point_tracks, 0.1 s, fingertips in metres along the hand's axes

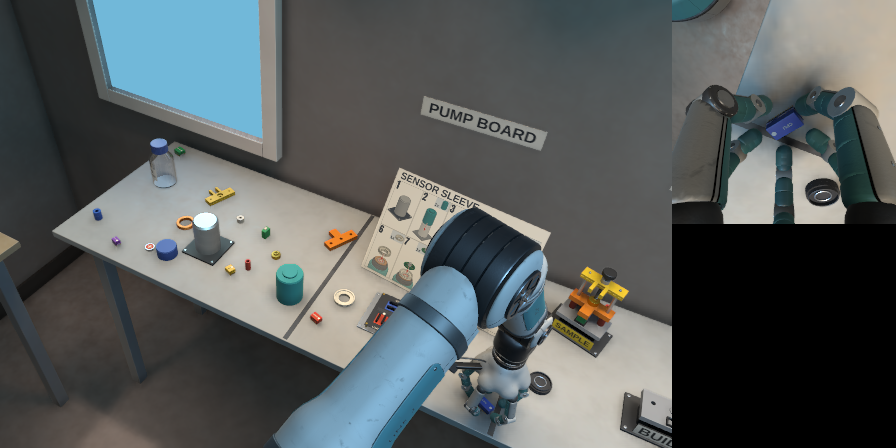R 297 348 1093, -7 74 67, 81 -35 48, 46, tips 0 -31 146, 29 -10 146, 18 25 146, -18 25 147, -29 -10 146. Base. Camera 1754, 6 -74 -67
0: (502.7, 365.5, 1.014)
1: (474.6, 409.1, 1.078)
2: (497.6, 392.1, 1.109)
3 thumb: (0.000, -0.031, 0.146)
4 index: (0.029, -0.010, 0.146)
5 middle: (0.018, 0.025, 0.146)
6 ring: (-0.018, 0.025, 0.147)
7 little: (-0.029, -0.010, 0.146)
base: (0.000, 0.000, 0.000)

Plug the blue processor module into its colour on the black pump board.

0: (502.8, 365.7, 1.014)
1: (474.9, 409.2, 1.078)
2: (497.6, 392.4, 1.109)
3 thumb: (0.000, -0.030, 0.146)
4 index: (0.029, -0.009, 0.146)
5 middle: (0.018, 0.024, 0.146)
6 ring: (-0.018, 0.024, 0.147)
7 little: (-0.029, -0.009, 0.146)
